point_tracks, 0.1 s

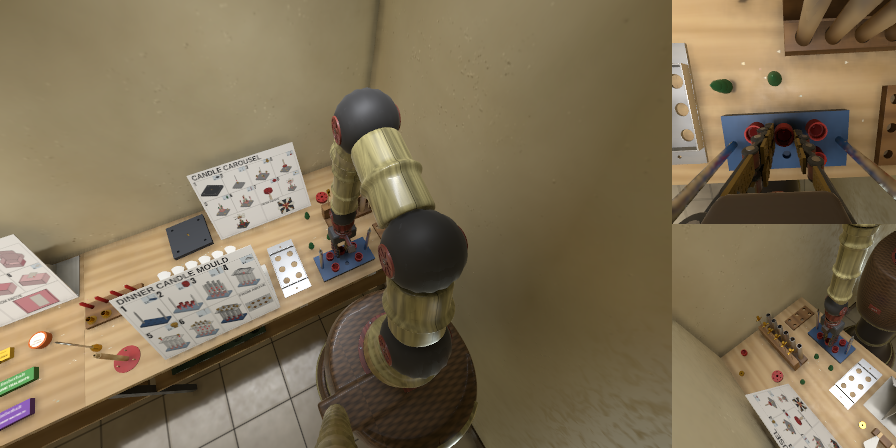R 22 102 1085, 0 50 87, 91 -37 21, 30. Base. Camera 1853, 0 -50 -87
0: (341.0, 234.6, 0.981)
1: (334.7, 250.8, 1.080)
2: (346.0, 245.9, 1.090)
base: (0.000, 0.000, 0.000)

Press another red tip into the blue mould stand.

0: (341.3, 234.3, 0.982)
1: (336.7, 249.8, 1.083)
2: (344.7, 246.3, 1.090)
